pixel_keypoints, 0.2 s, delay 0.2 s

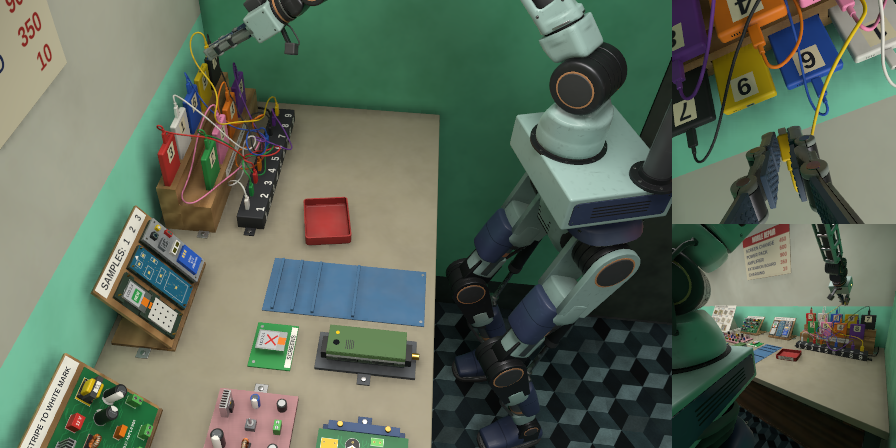R -266 -385 1452, -81 32 49, -21 62 -75, 11. Base. Camera 1044, 0 -71 -71

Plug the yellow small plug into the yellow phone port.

R413220547372247536370254543 B500500500
